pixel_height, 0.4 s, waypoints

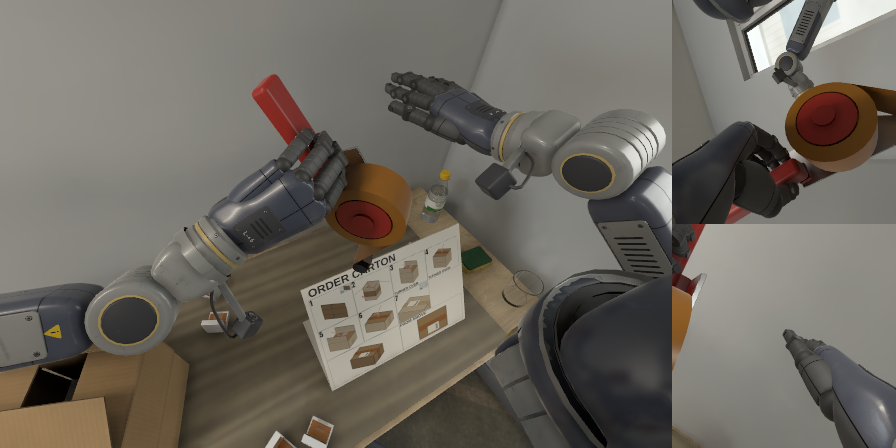R 131 283 403, -32 82 47, -48 -57 67, 28, tips 56 104 74, 26 140 101, 4 153 102, -18 145 98, -40 123 85. L -17 230 288, 30 4 95, -83 50 24, 16, tips 15 -31 124, 22 -61 125, 3 -62 124, -14 -62 121, -27 -60 109. Base. Head -20 50. Camera 839, 1 77 64, 100 -1 0

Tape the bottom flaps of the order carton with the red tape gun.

R425144552499500502499t500500500i500503496m500499501r499500500l500500499 L335160608499500501485t504457478i499519492m501509497r501504499l499503499 B495526536 E499500
